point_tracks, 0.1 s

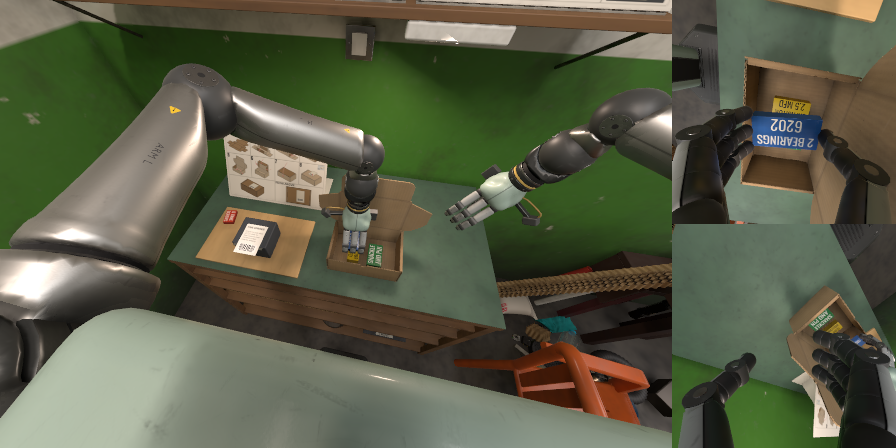R 343 -30 598, -29 42 86, -80 39 -46, 65, tips 0 -42 145, 23 41 147, 0 41 147, -23 41 147. L 56 41 700, -1 60 80, 11 -80 60, 75, tips 0 49 145, 23 -43 147, 0 -44 147, -23 -43 147. Base. Head 11 54. Camera 1528, 0 -58 -82
0: (506.3, 186.7, 0.494)
1: (471.8, 206.0, 0.617)
2: (454.8, 217.8, 0.578)
3: (0.000, -0.042, 0.145)
4: (0.023, 0.041, 0.147)
5: (0.000, 0.041, 0.147)
6: (-0.023, 0.041, 0.147)
10: (356.1, 211.5, 0.603)
11: (353.7, 223.9, 0.728)
12: (351.8, 249.2, 0.671)
13: (0.000, 0.049, 0.145)
14: (0.023, -0.043, 0.147)
15: (0.000, -0.044, 0.147)
16: (-0.023, -0.043, 0.147)
base: (0.000, 0.000, 0.000)
head: (0.200, 0.949)

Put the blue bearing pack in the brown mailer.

0: (506.7, 186.6, 0.493)
1: (472.0, 205.9, 0.617)
2: (454.9, 217.8, 0.577)
5: (0.000, 0.040, 0.147)
10: (375.7, 213.3, 0.605)
11: (370.9, 227.3, 0.724)
12: (368.9, 248.5, 0.677)
13: (0.000, 0.035, 0.144)
14: (0.023, -0.036, 0.146)
15: (0.000, -0.036, 0.146)
16: (-0.023, -0.035, 0.146)
